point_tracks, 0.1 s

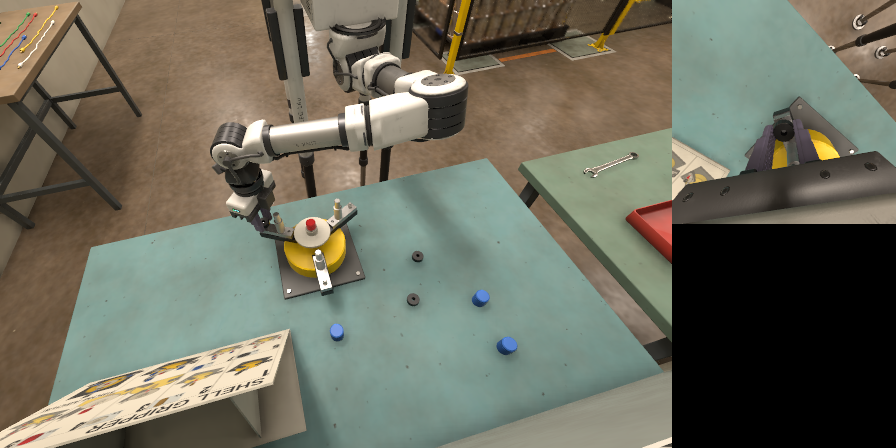R -174 -6 723, 5 59 80, 37 -76 54, 26. Base. Camera 679, -5 -59 -81
0: (248.0, 185.4, 0.627)
1: (257.3, 227.8, 0.711)
2: (266.9, 213.2, 0.736)
base: (0.000, 0.000, 0.000)

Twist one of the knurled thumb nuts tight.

0: (247.9, 185.6, 0.629)
1: (259.2, 223.1, 0.721)
2: (265.4, 217.7, 0.729)
